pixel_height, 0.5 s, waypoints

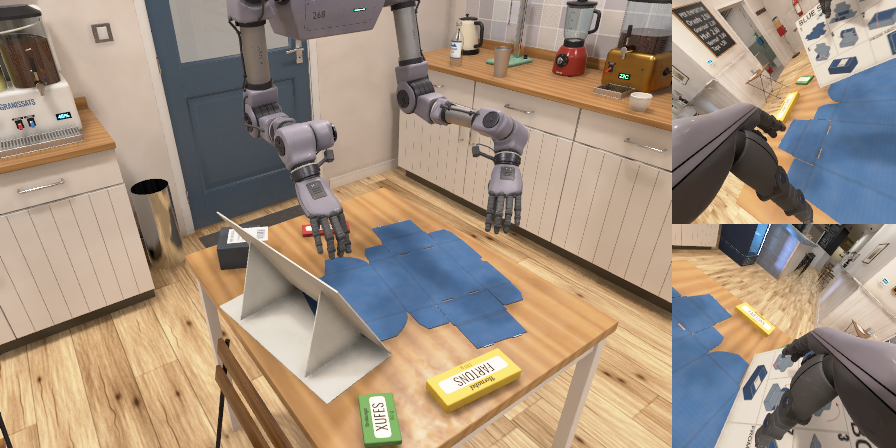R -36 574 906, 0 100 0, 53 0 -84, 96, tips 15 -12 123, 26 105 124, 5 106 125, -16 106 122, -40 102 103. L 377 635 1068, -4 99 -13, 30 14 94, 96, tips 15 12 123, 26 -105 124, 5 -106 125, -16 -106 122, -40 -102 103. Base. Camera 810, -2 51 86, 100 4 0

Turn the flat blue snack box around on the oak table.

R329237237 L493218176499500500500 B606559455
